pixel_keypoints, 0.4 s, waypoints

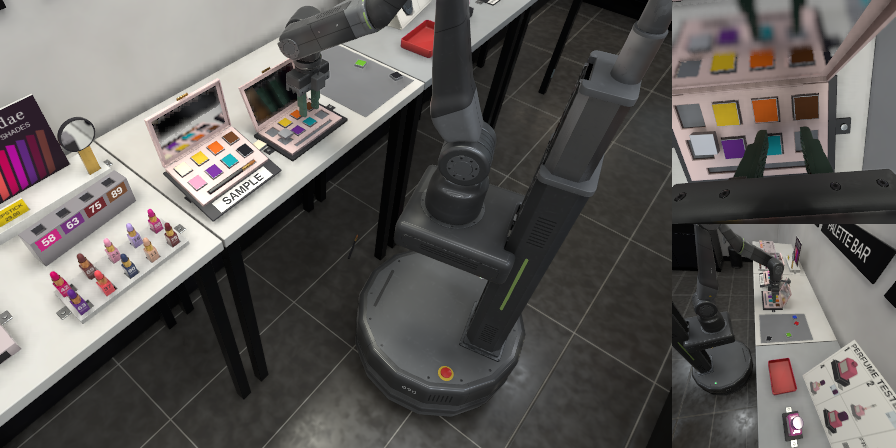R -71 -306 1310, -1 64 76, 65 -58 49, 35. Camera 1708, 1 -64 -77

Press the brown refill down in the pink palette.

R471257526465324524478309524
